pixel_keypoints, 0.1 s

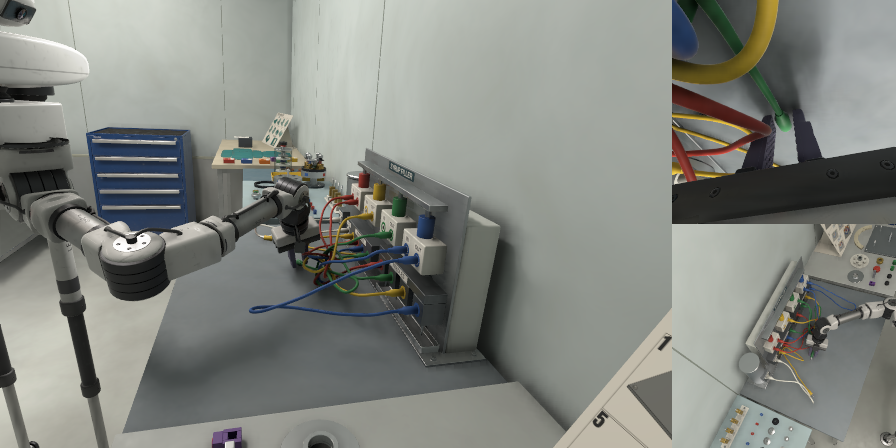R -98 97 1019, 1 74 67, -90 30 -31, 21. Base. Camera 1240, 5 -95 -32

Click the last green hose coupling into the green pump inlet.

R459504500466552497460556503
